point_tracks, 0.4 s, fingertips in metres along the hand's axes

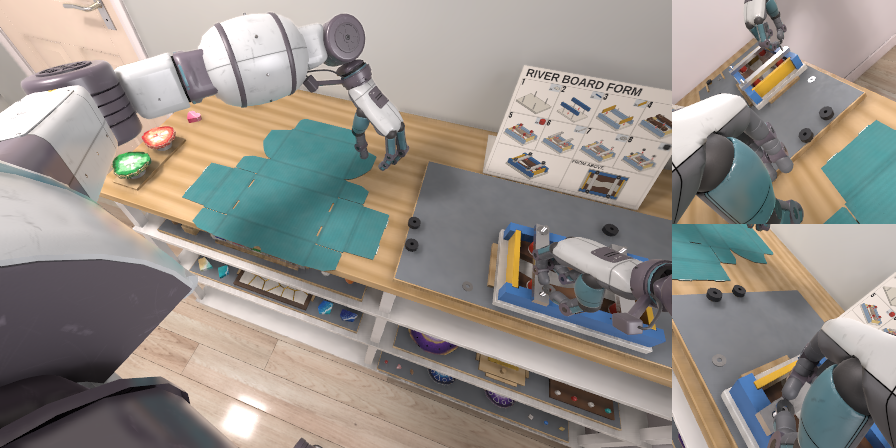R 398 122 615, 0 58 81, -21 -80 57, 6, tips 24 38 134, 26 74 136, 9 54 84. L 91 -157 769, 0 59 81, -84 -44 32, 34, tips 21 -31 154, 30 -85 155, 5 -85 155. Base. Camera 676, 0 -59 -81
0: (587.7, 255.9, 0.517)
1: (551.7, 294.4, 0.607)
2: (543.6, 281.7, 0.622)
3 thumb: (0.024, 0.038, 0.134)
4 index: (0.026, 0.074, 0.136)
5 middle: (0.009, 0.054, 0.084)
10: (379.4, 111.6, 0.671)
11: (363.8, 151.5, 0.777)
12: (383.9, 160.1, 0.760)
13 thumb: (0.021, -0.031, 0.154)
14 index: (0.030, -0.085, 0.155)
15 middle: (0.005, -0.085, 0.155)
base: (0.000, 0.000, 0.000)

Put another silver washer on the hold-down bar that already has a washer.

0: (584.3, 256.8, 0.524)
1: (548.6, 294.0, 0.615)
2: (542.5, 284.4, 0.627)
3 thumb: (0.024, 0.042, 0.133)
4 index: (0.028, 0.071, 0.134)
5 middle: (0.009, 0.054, 0.085)
10: (379.4, 111.7, 0.672)
11: (363.7, 151.5, 0.777)
12: (383.9, 160.2, 0.760)
13 thumb: (0.021, -0.030, 0.154)
